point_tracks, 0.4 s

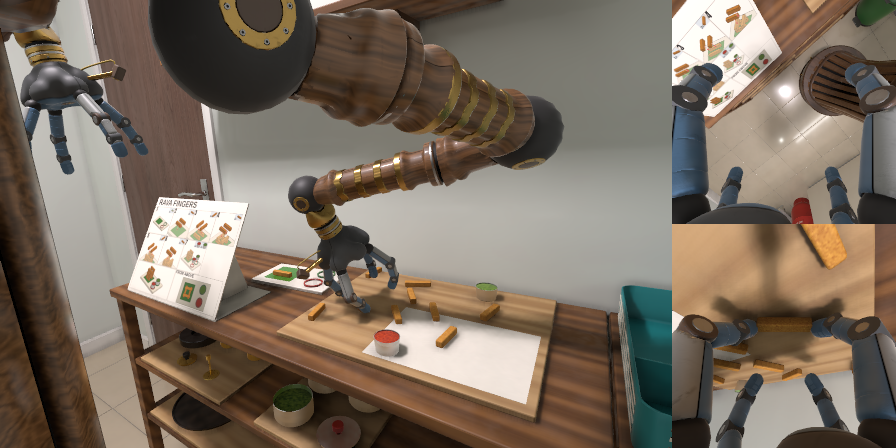R 80 157 879, 50 77 39, 24 -55 80, 97, tips 0 -59 179, 59 1 179, 0 58 179, -58 0 179. L -494 -132 727, 25 93 27, 84 -7 -54, 195, tips 0 110 179, 110 0 179, 0 -110 179, -110 0 179. Camera 411, -6 -97 -23
0: (343.6, 250.6, 0.832)
1: (363.5, 304.9, 0.832)
2: (371.5, 271.3, 0.926)
3: (0.000, -0.059, 0.179)
4: (0.059, 0.001, 0.179)
5: (0.000, 0.058, 0.179)
6: (-0.058, 0.000, 0.179)
10: (63.7, 96.8, 0.695)
11: (117.9, 148.2, 0.669)
12: (66.8, 165.9, 0.785)
13: (0.000, 0.110, 0.179)
14: (0.110, 0.000, 0.179)
15: (0.000, -0.110, 0.179)
16: (-0.110, 0.000, 0.179)

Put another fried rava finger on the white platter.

0: (337.8, 238.4, 0.843)
1: (358.3, 288.7, 0.853)
2: (363.8, 262.5, 0.931)
3: (0.000, -0.050, 0.178)
4: (0.049, -0.003, 0.177)
5: (0.000, 0.048, 0.178)
6: (-0.048, 0.000, 0.178)
10: (63.9, 96.7, 0.695)
11: (118.0, 148.2, 0.669)
12: (66.9, 165.9, 0.785)
